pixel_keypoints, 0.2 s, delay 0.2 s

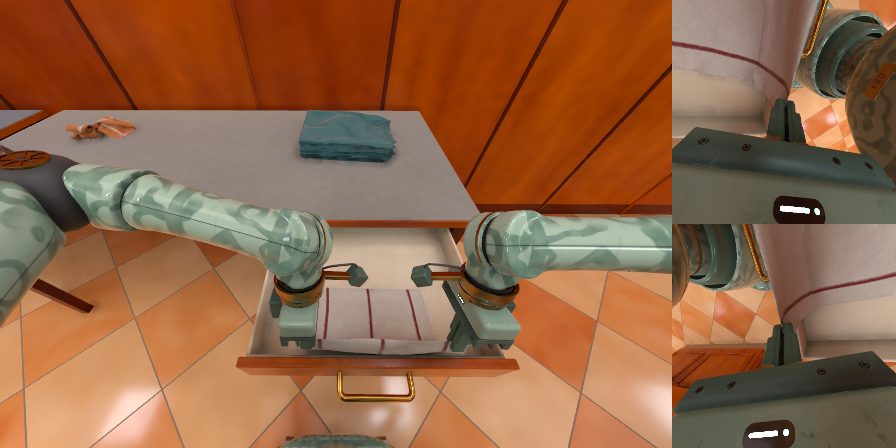R 206 201 384, -1 86 52, 2 -52 86, 3. L -51 200 389, -1 85 52, 0 52 -85, 2. Base. Head 0 48. Camera 1213, 0 -67 -74

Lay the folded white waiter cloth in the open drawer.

R634591567616672552609651560 L467588565471664562471652548 B500500500
